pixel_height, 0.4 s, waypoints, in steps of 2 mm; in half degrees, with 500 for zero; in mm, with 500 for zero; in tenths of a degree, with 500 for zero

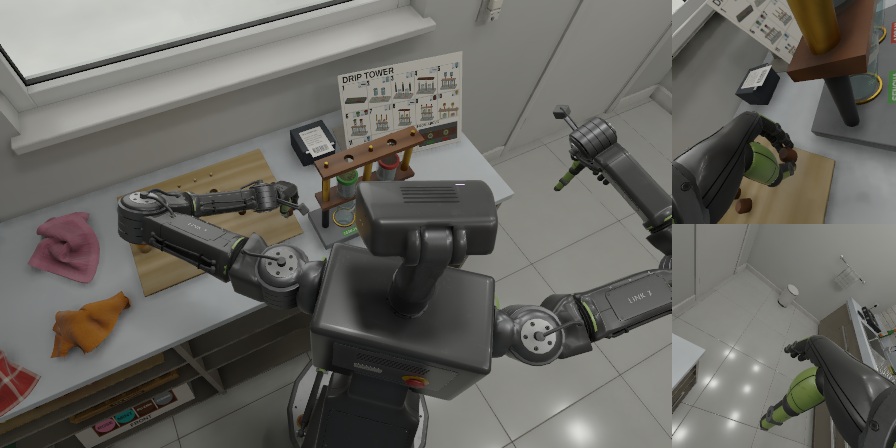R 602 806 628, -1 100 0, 93 1 37, 96, tips 15 -12 123, 21 106 124, 4 106 125, -13 107 122, -28 104 102. L -111 1077 710, 0 100 0, -32 0 -95, 16, tips 15 -29 124, 24 -60 125, 6 -60 125, -10 -43 56, -22 -42 51. Base. Camera 1941, 2 85 52, 100 -3 0

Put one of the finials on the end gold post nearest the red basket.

R578179567 L291184489500497500485t502487497i498507498m500505498r500501500l500500500 B500500500
